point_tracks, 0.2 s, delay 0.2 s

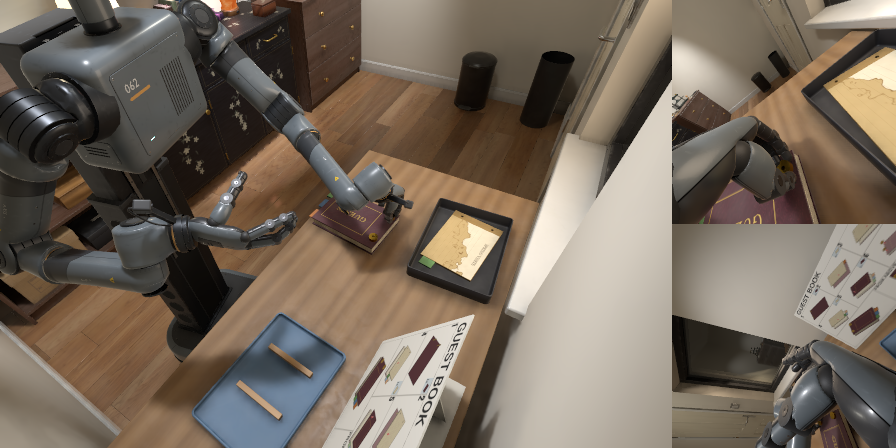R -126 -44 661, 65 -69 32, 75 64 -13, 96, tips 17 -13 122, 29 106 123, 6 107 125, -18 107 121. L 156 -23 1052, 3 71 71, -46 64 -62, 14, tips 18 -34 122, 25 -64 124, 6 -65 124, -13 -40 64. Camera 812, -5 -68 -73
0: (213.6, 246.3, 0.623)
1: (240.7, 177.5, 0.669)
2: (288.4, 219.0, 0.654)
3: (0.017, -0.013, 0.122)
4: (0.029, 0.106, 0.123)
5: (0.006, 0.107, 0.125)
6: (-0.018, 0.107, 0.121)
10: (393.8, 181.6, 0.967)
11: (388.0, 218.8, 1.041)
12: (392.5, 211.2, 1.062)
13: (0.018, -0.034, 0.122)
14: (0.025, -0.064, 0.124)
15: (0.006, -0.065, 0.124)
16: (-0.013, -0.040, 0.064)

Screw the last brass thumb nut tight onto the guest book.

0: (213.3, 246.0, 0.624)
1: (240.4, 177.3, 0.669)
2: (288.1, 218.7, 0.654)
10: (393.6, 181.1, 0.965)
11: (387.4, 216.1, 1.046)
12: (392.4, 212.8, 1.055)
13: (0.022, -0.071, 0.103)
14: (0.023, -0.043, 0.116)
15: (0.006, -0.044, 0.114)
16: (-0.013, -0.040, 0.059)
